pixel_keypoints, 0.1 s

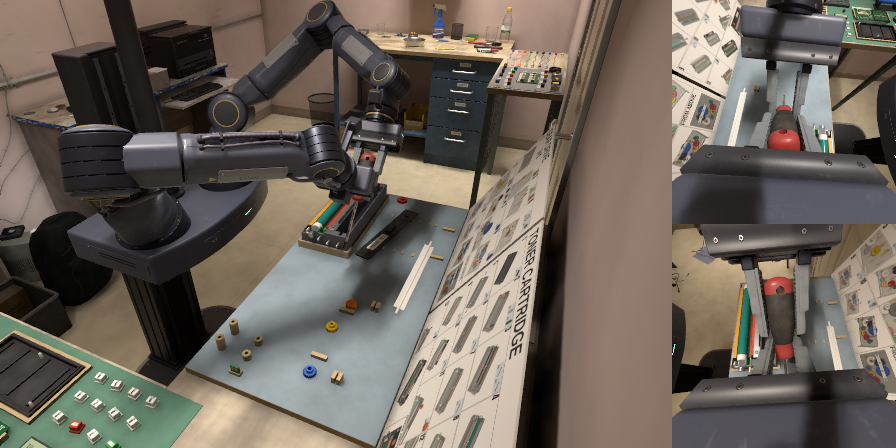R 46 -64 911, 31 22 92, 91 20 -36, 26. L 56 -93 920, -27 95 -14, -91 -21 36, 35. Base. Camera 636, -2 -83 -55

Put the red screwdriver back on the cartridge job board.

R504424500517452495526453505 L541352500511427503541436497 B500500500
